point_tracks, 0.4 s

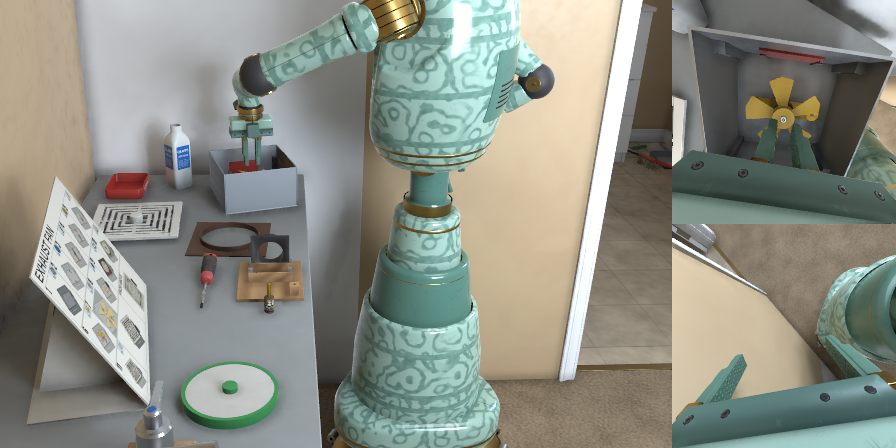R 346 -134 2206, 33 83 44, -42 55 -72, 110. L -227 -172 2047, -2 90 43, 97 -9 23, 20. Base. Camera 1579, 2 -91 -41
0: (442.7, 140.4, 2.153)
1: (460.5, 165.8, 2.253)
2: (446.8, 188.3, 2.159)
10: (249.6, 116.4, 1.996)
11: (258.2, 158.7, 2.052)
12: (243.6, 159.7, 2.043)
base: (0.000, 0.000, 0.000)

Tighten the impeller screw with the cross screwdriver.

0: (442.7, 140.4, 2.153)
1: (460.5, 165.8, 2.252)
2: (446.8, 188.3, 2.158)
10: (250.7, 95.1, 1.956)
11: (256.3, 139.1, 2.014)
12: (240.9, 139.9, 1.996)
